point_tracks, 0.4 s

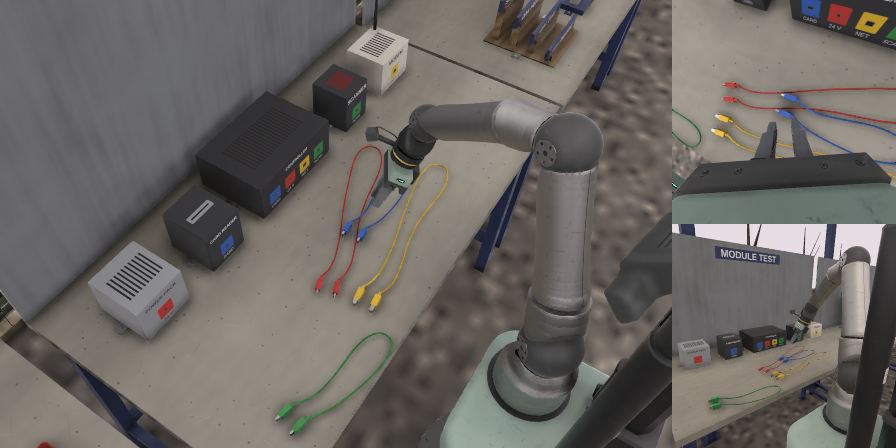R 92 -59 1421, -41 64 64, 6 -69 72, 20. Camera 1217, 1 -61 -79
0: (402.2, 158.5, 1.344)
1: (376.2, 202.4, 1.406)
2: (376.5, 190.7, 1.435)

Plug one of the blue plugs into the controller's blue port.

0: (385.1, 168.5, 1.374)
1: (366.2, 211.9, 1.444)
2: (356.1, 199.3, 1.459)
